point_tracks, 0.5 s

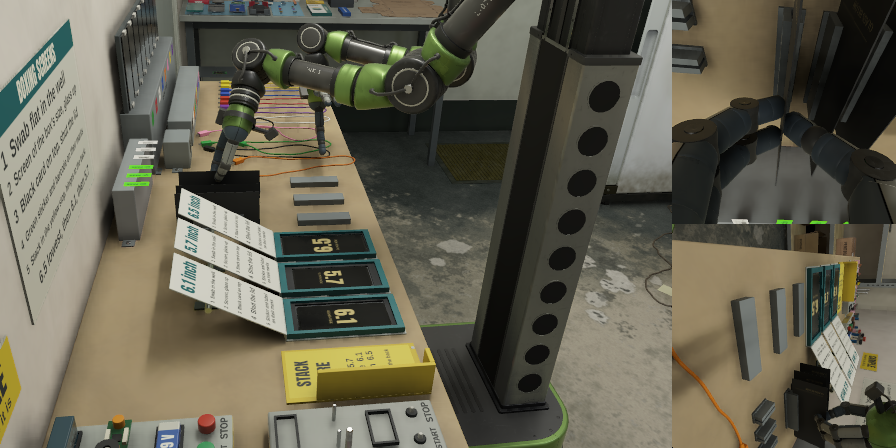R -20 -226 1509, 20 83 -52, 15 -55 -82, 126, tips 0 -86 139, 12 84 140, -12 85 140. L -239 -105 1317, -38 84 40, 15 48 -87, 0, tips 0 6 145, 12 -7 146, -12 -7 146. Base. Camera 1463, 5 -87 -50
0: (317.0, 90.3, 1.572)
1: (322.2, 147.1, 1.569)
2: (331.1, 105.4, 1.449)
3: (0.000, -0.086, 0.139)
4: (0.012, 0.084, 0.140)
5: (-0.012, 0.085, 0.140)
10: (237.5, 119.6, 1.269)
11: (218.9, 174.1, 1.308)
12: (219.0, 170.1, 1.325)
13: (0.000, 0.006, 0.145)
14: (0.012, -0.007, 0.146)
15: (-0.012, -0.007, 0.146)
base: (0.000, 0.000, 0.000)

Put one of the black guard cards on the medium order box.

0: (317.1, 90.3, 1.572)
1: (322.2, 147.1, 1.569)
2: (331.1, 105.4, 1.449)
3: (0.000, -0.085, 0.139)
4: (0.012, 0.085, 0.140)
10: (289.5, 115.5, 1.258)
11: (269.0, 168.4, 1.308)
12: (268.5, 163.6, 1.324)
13: (0.000, -0.002, 0.141)
14: (0.012, 0.000, 0.144)
15: (-0.012, -0.002, 0.144)
